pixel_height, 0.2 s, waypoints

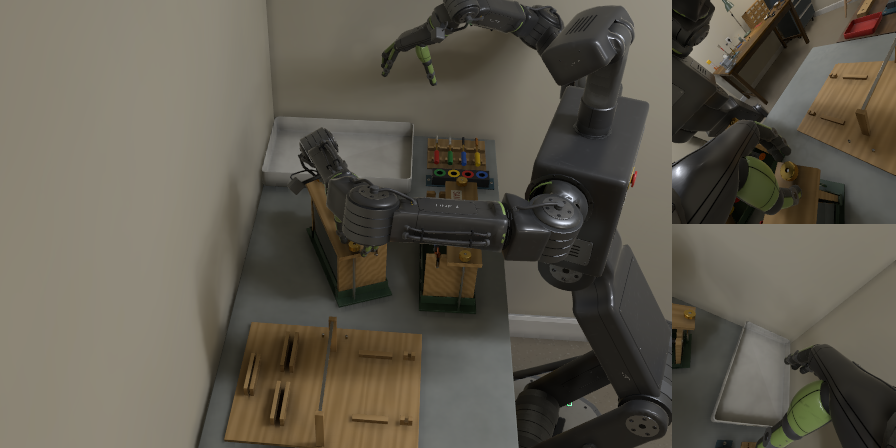R 163 1060 1701, 0 100 0, -92 0 39, 96, tips 15 -12 123, 21 106 124, 4 106 125, -13 107 122, -28 104 102. L 31 1213 1292, -1 100 -2, -81 0 59, 41, tips 15 -19 125, 23 -75 126, 6 -75 125, -10 -41 65, -21 -39 58. Base. Camera 1390, -1 67 74, 100 1 0

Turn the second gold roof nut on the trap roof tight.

R408075329 L355243177500456500500t500500500i500500500m500499500r500500501l500500502 B500500500
